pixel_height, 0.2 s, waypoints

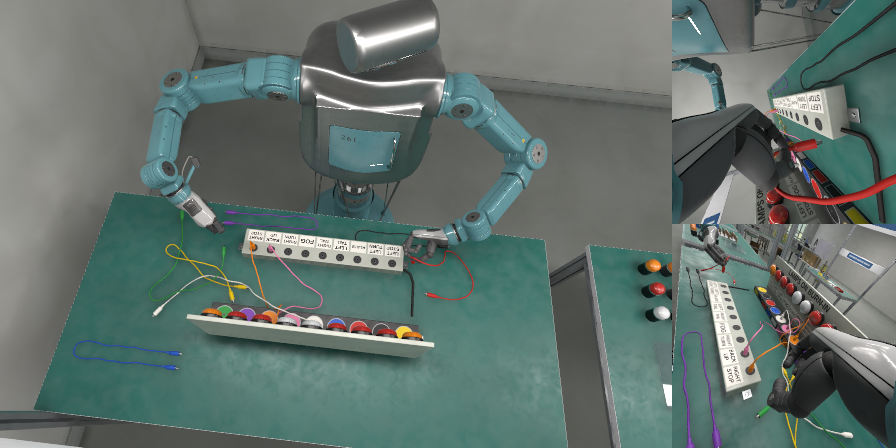R -307 1104 505, 22 97 14, 57 -1 -82, 9, tips 18 30 106, 18 65 108, 7 44 74. L 259 1174 417, -46 59 -66, 82 0 -57, 0, tips 17 -40 106, 20 -49 107, 6 -45 63. Base. Camera 1293, 3 91 41, 100 -3 0

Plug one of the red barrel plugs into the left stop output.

R217221190500501501501t500500500i500501499m500500499 L397257120488502508500t502488493i502511492m500500500 B500500500
